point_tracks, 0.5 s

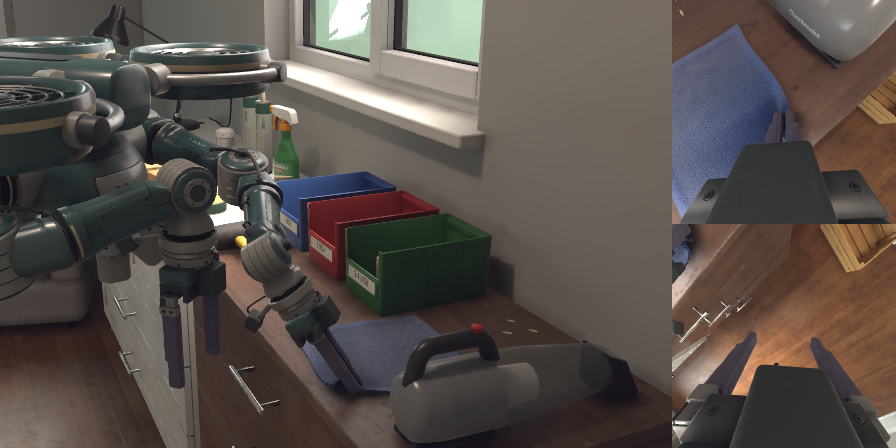R -178 173 991, -1 95 32, -34 30 -89, 80. L 25 233 1152, 54 82 20, -20 35 -92, 4. Camera 1445, 1 -95 -32
0: (189.5, 271.5, 0.953)
1: (213.1, 342.5, 1.036)
2: (173.8, 378.4, 0.947)
10: (307.2, 316.8, 1.129)
11: (350.5, 386.1, 1.141)
12: (353.4, 377.3, 1.163)

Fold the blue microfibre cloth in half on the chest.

0: (189.2, 271.7, 0.953)
1: (212.8, 342.6, 1.036)
2: (173.4, 378.5, 0.947)
10: (306.9, 318.2, 1.130)
11: (350.0, 386.6, 1.146)
12: (352.5, 379.2, 1.164)
